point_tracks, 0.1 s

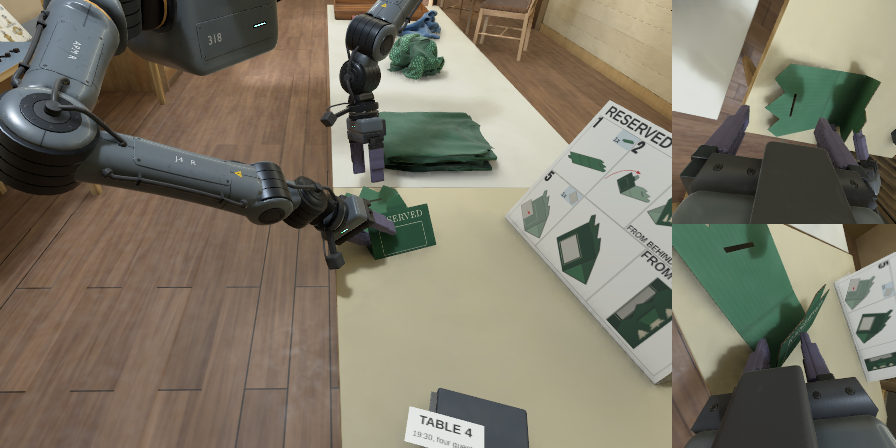R 86 19 848, 70 27 67, 70 -47 -54, 45. L 73 -119 965, 10 93 34, 33 29 -90, 94. Base. Camera 580, 2 -78 -63
0: (336.4, 216.1, 0.768)
1: (365.9, 239.9, 0.866)
2: (390.2, 225.0, 0.831)
10: (362.5, 117.6, 0.925)
11: (377.2, 175.8, 0.914)
12: (357.3, 166.8, 1.017)
base: (0.000, 0.000, 0.000)

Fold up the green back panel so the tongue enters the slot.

0: (336.2, 219.1, 0.772)
1: (365.2, 242.6, 0.870)
2: (389.9, 228.1, 0.834)
10: (362.7, 122.7, 0.930)
11: (374.7, 179.3, 0.933)
12: (359.8, 172.2, 1.010)
